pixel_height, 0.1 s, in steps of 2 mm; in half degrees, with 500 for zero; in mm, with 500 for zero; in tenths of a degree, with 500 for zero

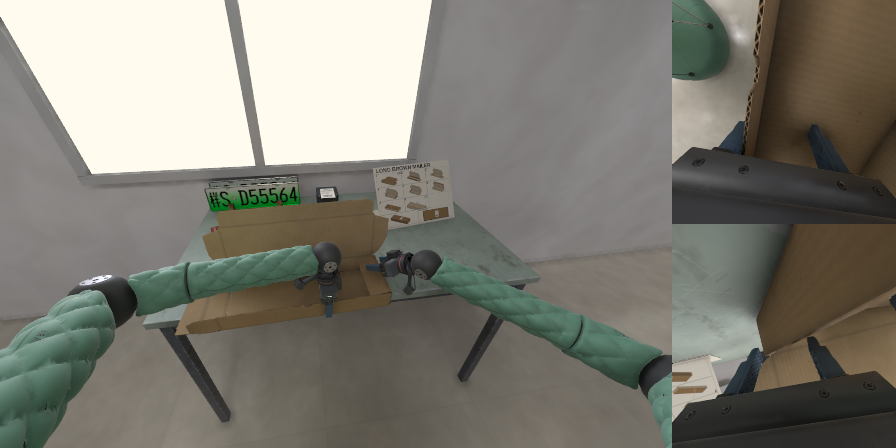R 145 606 662, -58 53 61, -76 -8 -65, 64. L -31 664 531, -1 100 4, -17 -4 98, 71. Base. Camera 1537, 0 55 84, 100 0 0

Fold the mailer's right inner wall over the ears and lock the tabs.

R376265464493519497495 L326304432496500499498 B500500500
